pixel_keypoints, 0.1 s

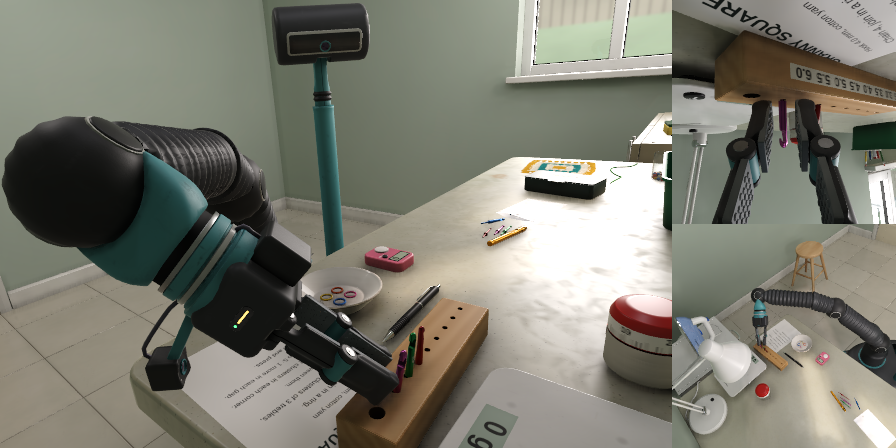R 26 109 320, 78 58 25, -6 -34 94, 16. Camera 261, -8 -94 -32

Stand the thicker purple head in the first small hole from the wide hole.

R382563492519719491515673492
